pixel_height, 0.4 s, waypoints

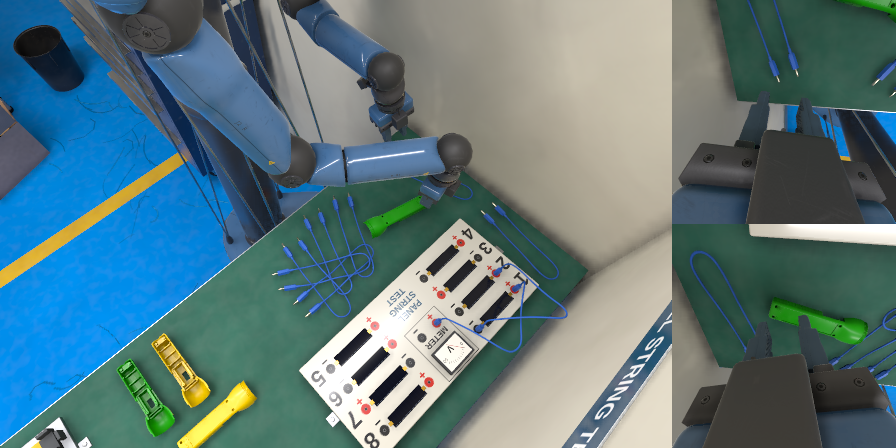R 229 903 515, 1 99 13, -55 12 -82, 34. L 144 857 670, 20 98 5, -84 19 -51, 34. Base. Camera 1011, -1 90 44, 100 1 0

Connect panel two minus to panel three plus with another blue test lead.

R430195108500500500500 L393133154500500500500 B494486539
